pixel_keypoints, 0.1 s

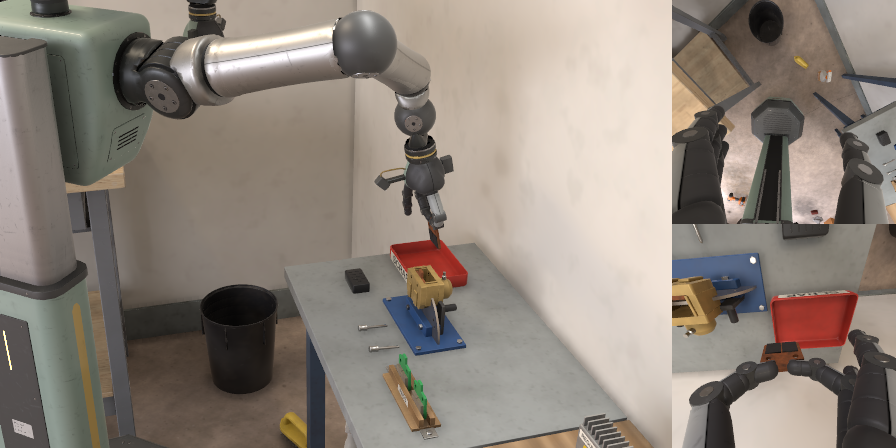R 190 -2 1682, 19 85 50, -27 -44 86, 8, tips 0 -15 128, 23 78 145, 0 11 130, -23 78 145. L -290 -314 1908, -1 89 46, 92 19 -35, 126, tips 0 76 145, 23 -74 147, 0 -74 147, -23 -74 147. Base. Camera 912, 1 -89 -46

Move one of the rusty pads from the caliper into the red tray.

R579424537595501539592494535t500511493i500499500m500481488r500499500 L368211500399297500343283500 B500500500
